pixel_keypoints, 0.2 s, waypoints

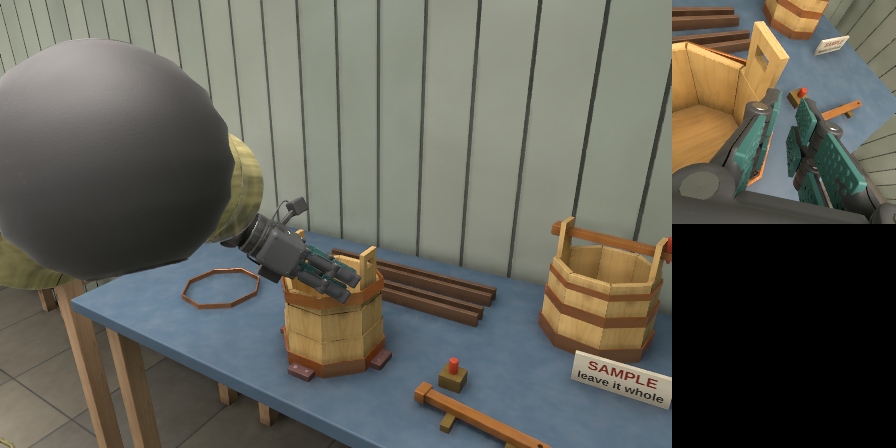R 9 94 787, 82 49 30, 20 24 -95, 18. Camera 563, -3 -93 -37

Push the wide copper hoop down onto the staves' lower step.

R442524490502570494507582494
